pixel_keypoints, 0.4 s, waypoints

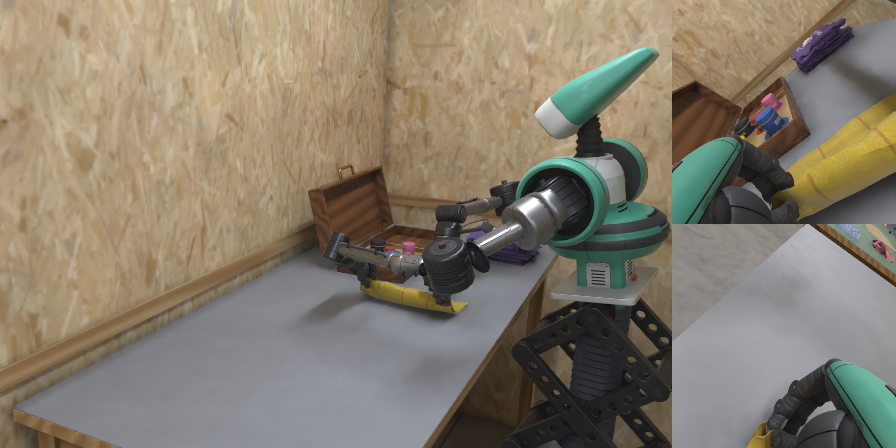R 279 191 1758, 10 96 27, -48 28 -83, 0, tips 14 44 122, 23 55 124, 5 55 123, -10 43 56, -22 42 51. L 82 161 1859, 12 82 56, -43 55 -72, 0, tips 18 -46 121, 24 -59 125, 6 -54 123, -10 -43 56, -22 -42 51. Base. Camera 690, 2 -96 -26

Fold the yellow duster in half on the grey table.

R602562489606627490603631490t505526486i498488495m500487494r500500499l501499500 L520552488524606492527599491t502478488i497516493m500510495r500500500l500500500 B500500500
